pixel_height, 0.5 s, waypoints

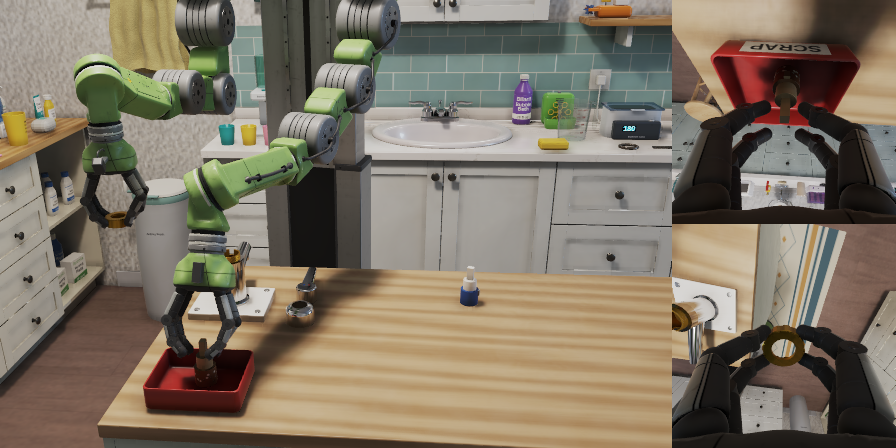R -417 434 1189, 0 100 0, -99 0 -11, 27, tips 19 -21 146, 18 21 146, -18 23 145, -18 -24 146. L -224 556 919, -8 91 -42, 99 4 -10, 29, tips 18 23 147, 18 -22 146, -18 -22 147, -18 22 147. Base. Camera 633, -1 36 93, 100 2 0

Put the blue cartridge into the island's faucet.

R117216200500500500485t499512496i503482493m503480493r503520493 L205321120502506500499t500499500i500500500m500500500r500500500 B500500500
